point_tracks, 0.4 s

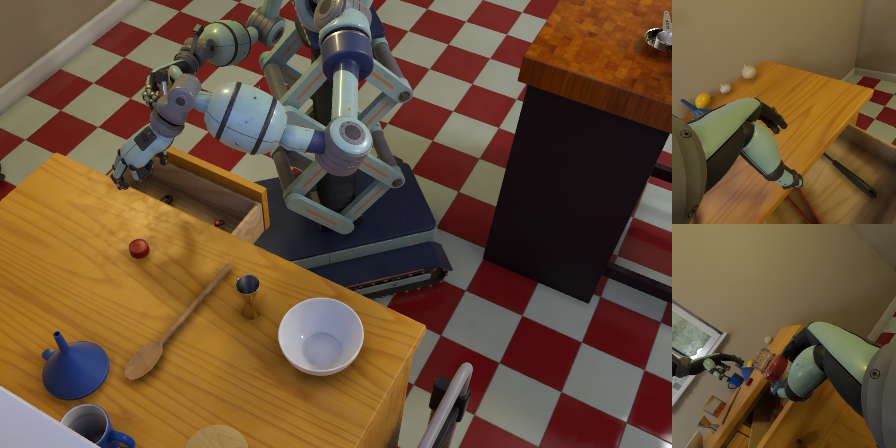R -396 -297 1756, 27 74 -61, -96 18 -21, 35, tips 16 22 124, 20 72 125, 4 72 125, -13 72 121. L -391 -108 1508, -10 47 87, 79 -49 36, 77, tips 15 0 125, 24 -93 126, 6 -93 126, -10 -40 66. Camera 2081, 0 -64 -77
0: (160.6, 65.6, 1.829)
1: (178.8, 95.3, 1.762)
2: (155.1, 98.6, 1.750)
3: (0.016, 0.022, 0.124)
4: (0.020, 0.072, 0.125)
5: (0.004, 0.072, 0.125)
6: (-0.013, 0.072, 0.121)
10: (134.2, 135.4, 1.404)
11: (163.0, 158.6, 1.526)
12: (120.3, 181.0, 1.491)
13: (0.015, 0.000, 0.125)
14: (0.024, -0.093, 0.126)
15: (0.006, -0.093, 0.126)
16: (-0.010, -0.040, 0.066)

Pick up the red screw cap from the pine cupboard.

0: (160.7, 65.6, 1.828)
1: (175.8, 95.9, 1.760)
2: (158.5, 98.2, 1.751)
3: (0.017, 0.059, 0.110)
4: (0.020, 0.052, 0.119)
5: (0.005, 0.059, 0.121)
6: (-0.012, 0.066, 0.120)
10: (123.1, 164.3, 1.360)
11: (155.1, 192.0, 1.477)
12: (113.9, 219.0, 1.433)
14: (0.024, -0.092, 0.126)
15: (0.006, -0.092, 0.126)
